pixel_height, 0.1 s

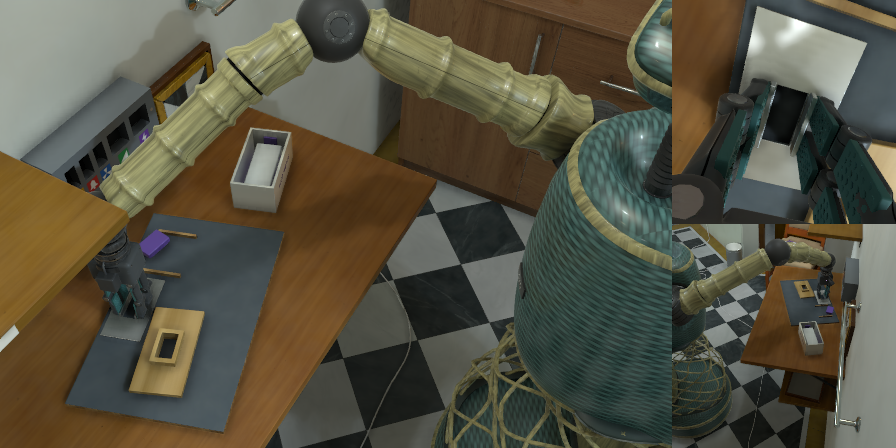R -380 1107 768, 0 100 0, 98 0 -19, 34. Camera 1142, 0 76 65, 100 0 0

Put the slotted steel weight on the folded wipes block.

R130298039500500500492
